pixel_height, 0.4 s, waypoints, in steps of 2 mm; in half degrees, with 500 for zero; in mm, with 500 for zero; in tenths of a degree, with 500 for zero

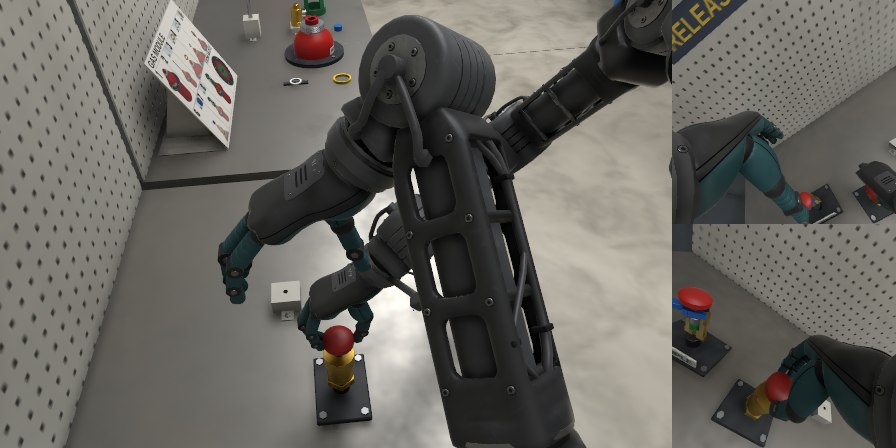R -27 656 444, -1 100 0, -100 -1 -7, 40, tips 15 19 124, 24 74 125, 7 74 125, -11 43 56. L -51 370 331, 0 100 0, 100 0 8, 96, tips 15 12 123, 21 -106 124, 4 -106 125, -13 -107 122. Base. Camera 1669, -3 69 72, 100 5 0

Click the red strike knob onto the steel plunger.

R338337506500500500502t500498500i500502500m500502500r500500500 L300266650
